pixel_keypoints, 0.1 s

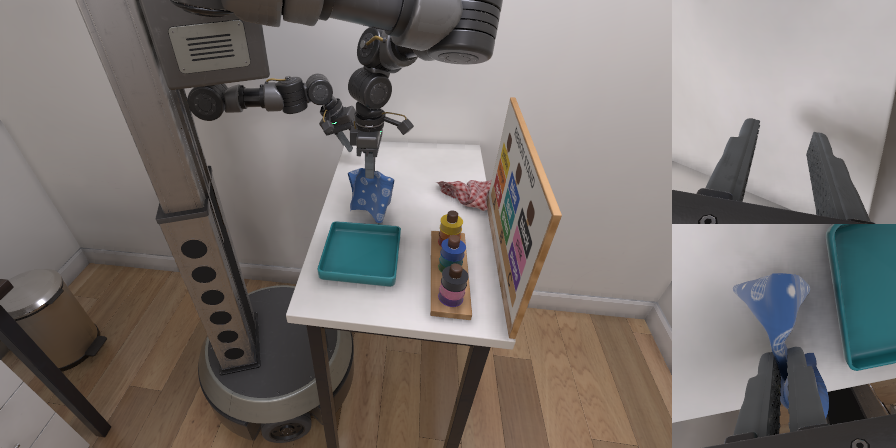R 84 -129 986, 6 77 64, -20 63 -75, 8. L 60 -243 1243, 52 66 55, -78 9 62, 37. Base. Camera 1451, -6 -77 -63

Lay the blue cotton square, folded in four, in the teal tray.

R531367485532430486530437491 L498336500
